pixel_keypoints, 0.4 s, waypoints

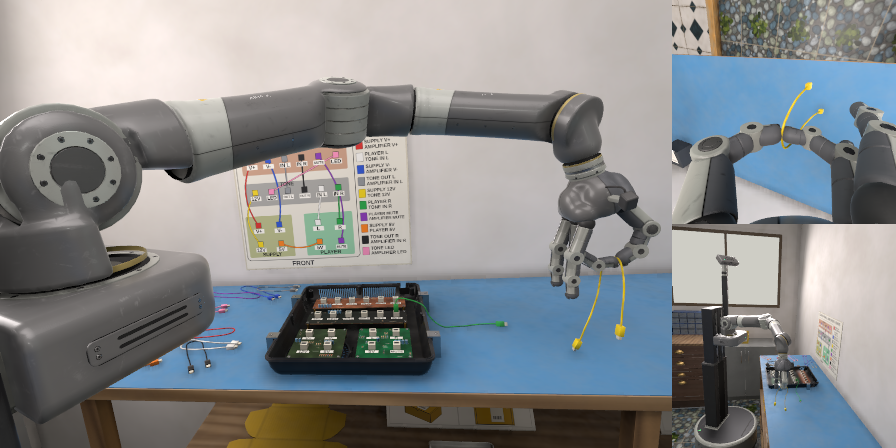R 506 73 666, 40 91 13, -91 37 20, 0, tips 0 -14 158, 30 95 176, 0 7 158, -30 95 176. Base. Camera 437, -8 -98 -19

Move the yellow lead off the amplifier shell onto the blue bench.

R754491508780578508768584507t500504498i500506497m500497499r500506498 B500500500
